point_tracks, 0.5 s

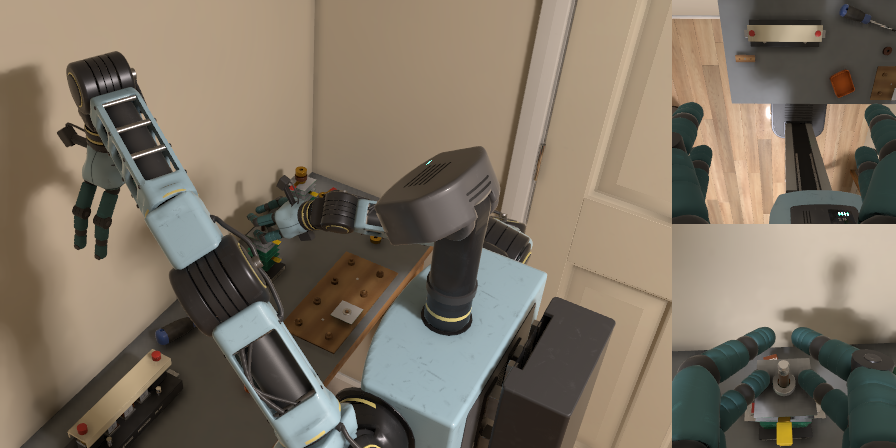R -157 -7 1810, -74 7 66, 54 -53 66, 11, tips 19 -14 131, 19 13 131, -19 19 131, -19 -19 131. L -300 -7 1222, -3 77 64, 51 -54 67, 112, tips 19 66 131, 19 -66 131, -19 -66 131, -19 66 131. Base. Camera 1302, 3 -77 -64
0: (301.3, 215.5, 1.730)
1: (255.5, 223.5, 1.800)
2: (264.3, 215.8, 1.820)
3: (0.019, -0.014, 0.131)
4: (0.019, 0.013, 0.131)
5: (-0.019, 0.019, 0.131)
6: (-0.019, -0.019, 0.131)
10: (110.9, 148.1, 1.145)
11: (152.8, 194.2, 1.266)
12: (89.3, 244.1, 1.178)
13: (0.019, 0.066, 0.131)
14: (0.019, -0.066, 0.131)
15: (-0.019, -0.066, 0.131)
16: (-0.019, 0.066, 0.131)
base: (0.000, 0.000, 0.000)

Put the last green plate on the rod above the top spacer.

0: (316.2, 209.8, 1.698)
1: (262.2, 224.3, 1.752)
2: (284.3, 204.7, 1.803)
3: (0.019, -0.037, 0.131)
4: (0.019, 0.037, 0.131)
5: (-0.019, 0.036, 0.131)
6: (-0.019, -0.035, 0.132)
10: (110.6, 148.1, 1.145)
11: (152.5, 194.1, 1.266)
12: (89.1, 244.0, 1.178)
